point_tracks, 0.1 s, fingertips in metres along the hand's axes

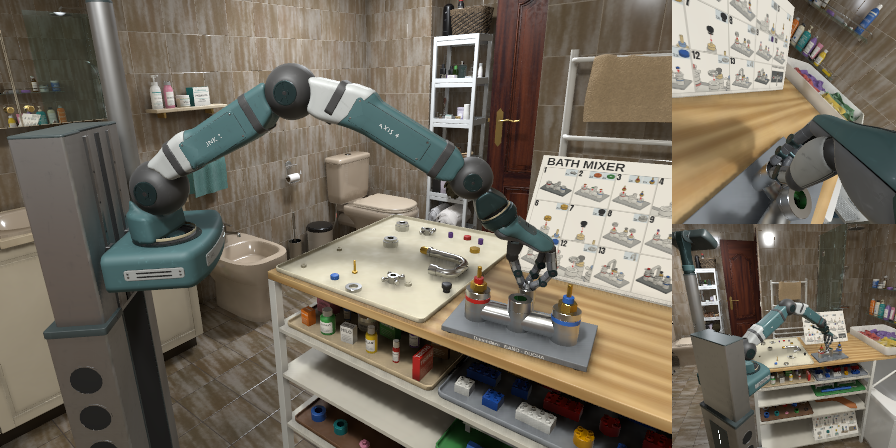R 368 107 869, 7 90 42, 94 7 -32, 3, tips 16 37 124, 24 52 126, 7 59 125. Base. Camera 1359, -4 -95 -31
0: (532.8, 222.3, 0.819)
1: (519.4, 278.0, 0.873)
2: (532.4, 279.3, 0.866)
3 thumb: (0.016, 0.037, 0.124)
4 index: (0.024, 0.052, 0.126)
5 middle: (0.007, 0.059, 0.125)
base: (0.000, 0.000, 0.000)

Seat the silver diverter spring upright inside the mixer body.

0: (533.0, 220.7, 0.818)
1: (520.5, 276.7, 0.872)
2: (531.7, 277.9, 0.865)
3 thumb: (0.017, 0.047, 0.121)
4 index: (0.023, 0.048, 0.124)
5 middle: (0.006, 0.054, 0.122)
